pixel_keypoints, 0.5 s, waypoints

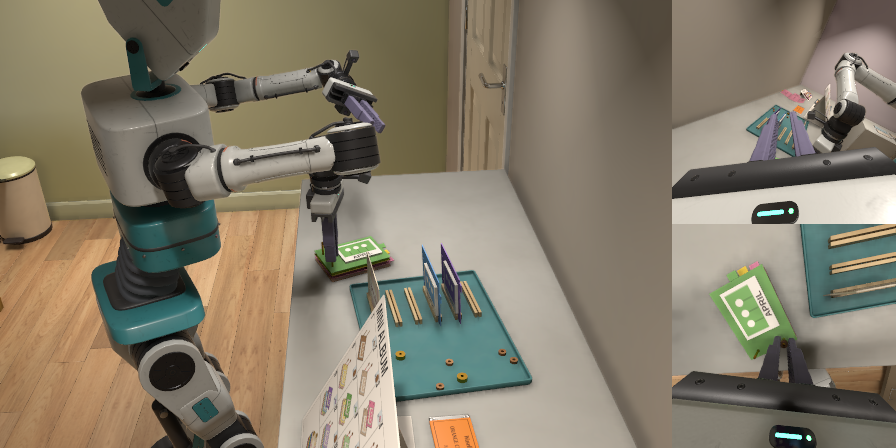R -10 68 1688, 6 87 49, -20 49 -85, 14. L 89 -232 1725, 39 59 -70, -79 -17 -59, 22. Base. Camera 1761, -6 -87 -49

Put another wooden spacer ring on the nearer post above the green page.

R492486506497547508493562503 L517315500531348500545354500 B500500500
